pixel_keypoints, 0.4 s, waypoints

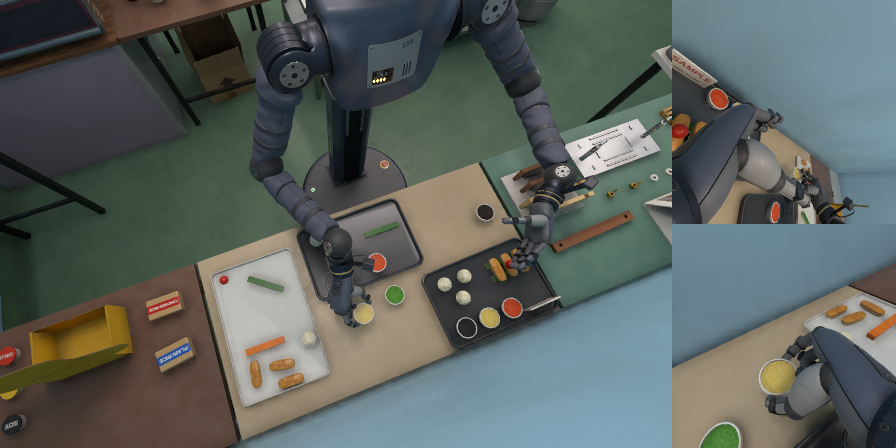R 69 241 942, 56 55 62, -51 82 -26, 34, tips 15 12 124, 15 79 125, 7 43 67, -9 40 60, -21 40 54. L 432 47 840, -92 35 -20, -34 -94 -7, 96, tips 15 12 123, 21 -106 124, 4 -106 125, -13 -107 122, -28 -104 102. Base. Camera 1041, -1 -31 -95

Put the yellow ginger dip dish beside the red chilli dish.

R491560533520572534516592537t501510499i501491499m500501496r499502497l500501498 L715502500669494500683561500 B500500500
